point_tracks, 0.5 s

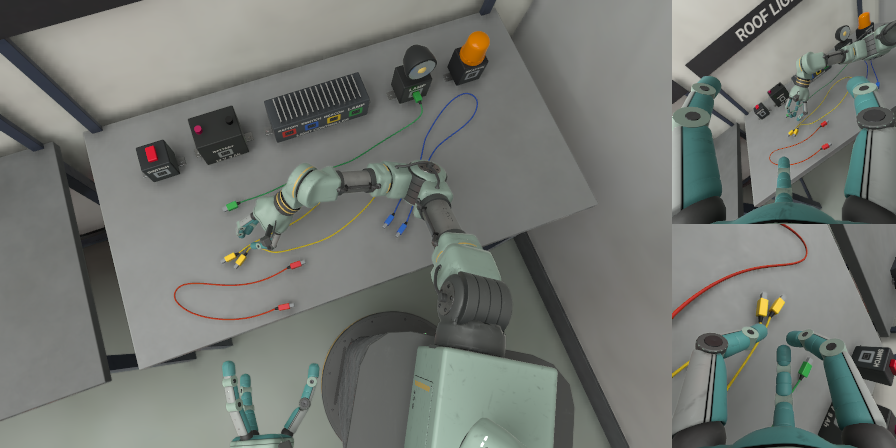R -215 25 1083, -66 45 60, -58 -81 -3, 20, tips 0 -30 147, 10 6 146, -10 6 147. L -118 246 727, -6 -90 44, 100 -5 4, 142, tips 0 82 147, 71 -41 147, -71 -41 147. Base. Camera 1129, 2 -25 -97
0: (275.3, 210.1, 1.011)
1: (251.4, 239.8, 1.083)
2: (241.8, 226.5, 1.082)
3: (0.000, -0.030, 0.147)
4: (0.010, 0.006, 0.146)
5: (-0.010, 0.006, 0.147)
10: (261.3, 456.8, 0.674)
11: (312.1, 370.8, 0.729)
12: (212.2, 376.8, 0.724)
13: (0.000, 0.082, 0.147)
14: (0.071, -0.041, 0.147)
15: (-0.071, -0.041, 0.147)
base: (0.000, 0.000, 0.000)

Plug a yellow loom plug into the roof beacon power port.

0: (272.9, 213.7, 1.015)
1: (249.4, 242.8, 1.088)
2: (239.2, 229.8, 1.085)
3: (0.000, -0.031, 0.146)
10: (261.4, 456.7, 0.674)
11: (312.1, 370.8, 0.730)
12: (212.3, 376.8, 0.724)
